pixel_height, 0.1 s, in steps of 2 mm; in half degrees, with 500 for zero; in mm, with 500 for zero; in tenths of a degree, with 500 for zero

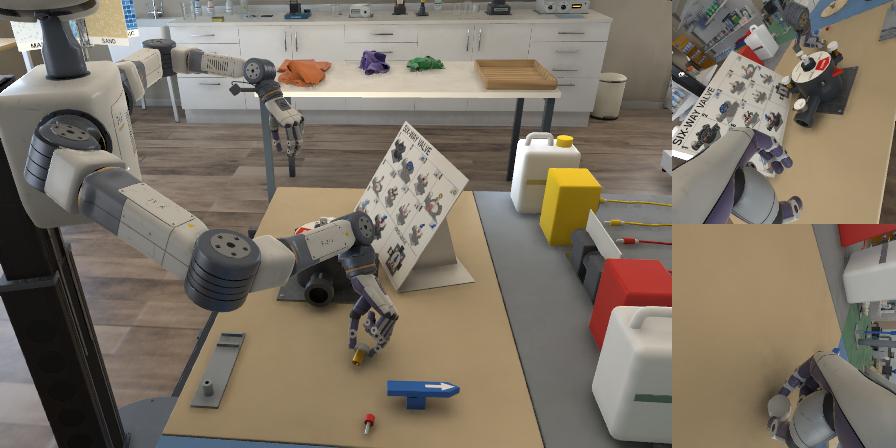R 37 705 815, -40 80 -46, 91 27 -32, 13, tips 15 27 124, 15 65 125, 7 44 65, -10 41 58, -21 41 52. L -151 528 1426, 0 100 0, -72 0 70, 35, tips 15 -22 124, 23 -71 125, 7 -72 125, -10 -40 66, -21 -40 59. Base. Camera 1552, -1 47 88, 100 2 0

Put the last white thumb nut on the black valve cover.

R360333437503498499487t502515496i501487496m500500499r500500500l500500499 L284149512t500500500i500499501r500500500l500500500 B500500500
